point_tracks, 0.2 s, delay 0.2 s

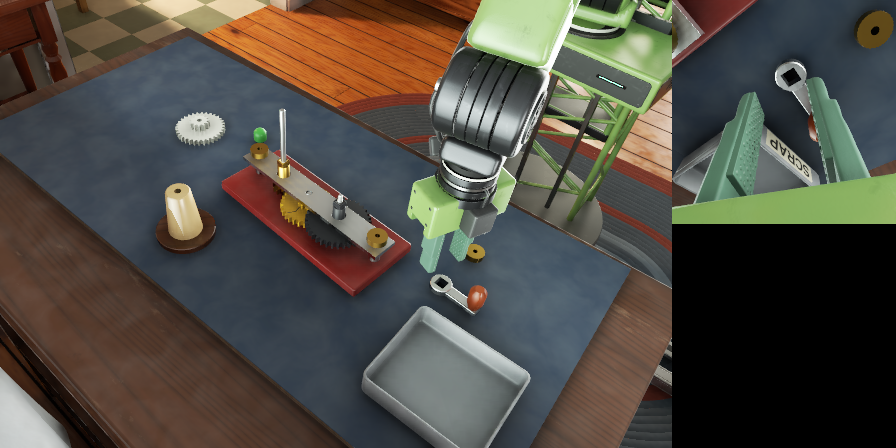R 137 48 708, -5 69 72, 89 -30 34, 35. Camera 606, 5 -69 -73
0: (461.1, 192.1, 0.621)
1: (423.2, 266.7, 0.699)
2: (458.5, 252.9, 0.718)

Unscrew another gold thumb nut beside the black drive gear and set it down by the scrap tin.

0: (450.2, 185.7, 0.620)
1: (409.9, 250.6, 0.709)
2: (452.8, 257.1, 0.705)
